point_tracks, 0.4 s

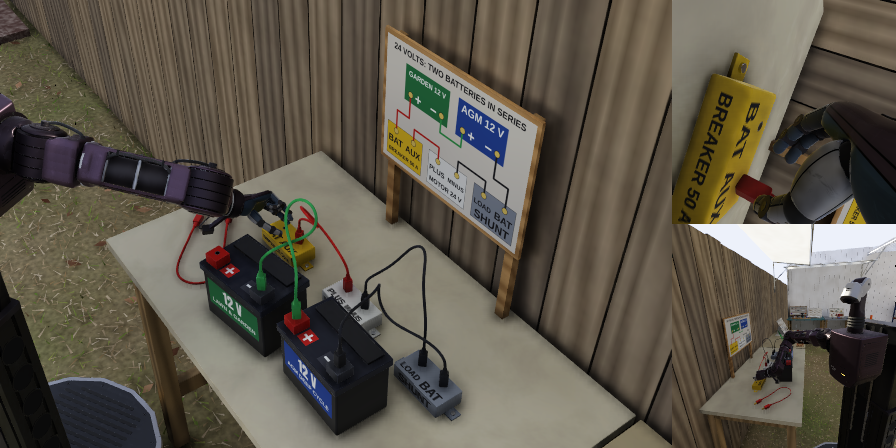R -121 3 1907, 80 59 7, 34 -56 76, 38, tips 13 14 104, 21 65 105, 5 65 105, -9 35 52, -18 33 47. Base. Camera 2115, 0 -76 -65
0: (239.0, 192.8, 1.898)
1: (276.7, 231.5, 1.884)
2: (286.7, 217.2, 1.929)
3: (0.013, 0.014, 0.104)
4: (0.021, 0.065, 0.105)
5: (0.005, 0.065, 0.105)
6: (-0.009, 0.035, 0.052)
7: (-0.018, 0.033, 0.047)
base: (0.000, 0.000, 0.000)

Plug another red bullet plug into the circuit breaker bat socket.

0: (238.2, 179.0, 1.879)
1: (267.5, 225.6, 1.886)
2: (281.3, 209.6, 1.921)
6: (-0.009, 0.034, 0.055)
7: (-0.018, 0.033, 0.050)
